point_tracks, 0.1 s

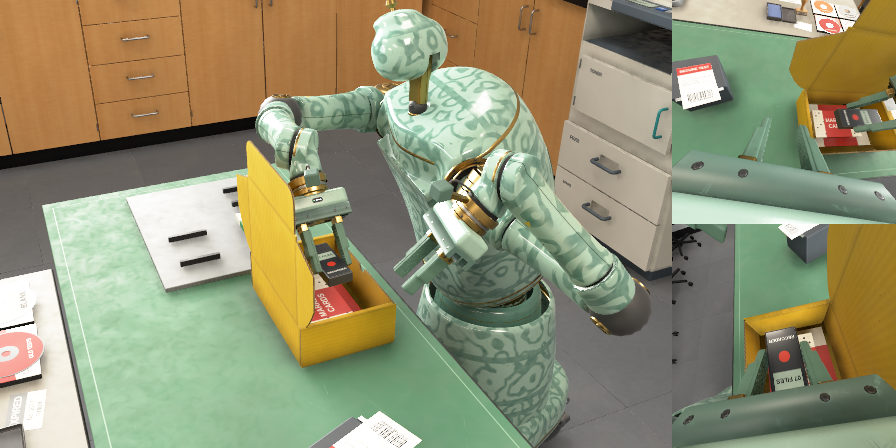R -8 66 1287, 29 94 -16, -91 22 -36, 44. L 107 79 1125, -69 68 25, -19 -50 85, 36. Base. Camera 1582, 0 -87 -50
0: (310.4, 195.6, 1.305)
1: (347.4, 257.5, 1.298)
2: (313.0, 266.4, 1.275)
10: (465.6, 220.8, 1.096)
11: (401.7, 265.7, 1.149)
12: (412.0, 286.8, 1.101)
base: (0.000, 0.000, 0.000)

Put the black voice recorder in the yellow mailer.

0: (307.1, 204.4, 1.311)
1: (341.6, 266.8, 1.301)
2: (311.4, 274.6, 1.281)
10: (465.7, 220.6, 1.096)
11: (401.7, 265.6, 1.149)
12: (412.1, 286.6, 1.101)
